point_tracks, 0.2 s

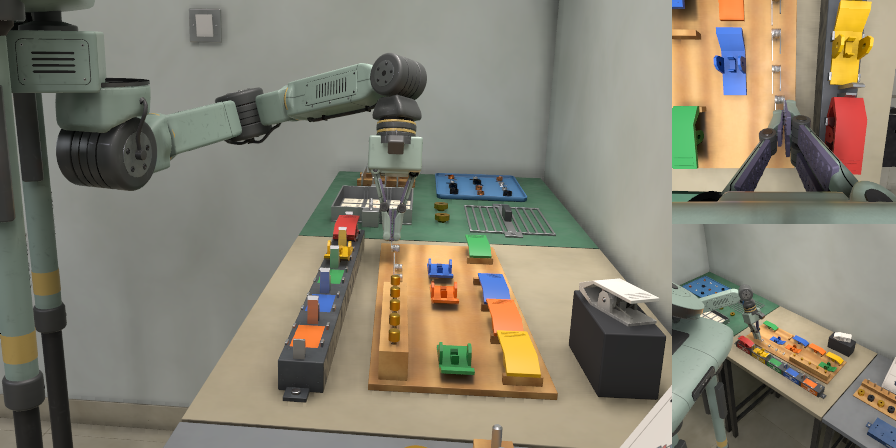R 89 11 1164, -5 100 -5, -100 -4 8, 1. Base. Camera 350, 1 -97 -25
0: (394.3, 154.6, 1.171)
1: (397.6, 230.0, 1.164)
2: (384.5, 229.4, 1.165)
base: (0.000, 0.000, 0.000)

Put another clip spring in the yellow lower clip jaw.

0: (377.9, 136.7, 1.147)
1: (380.9, 213.6, 1.140)
2: (368.0, 213.0, 1.141)
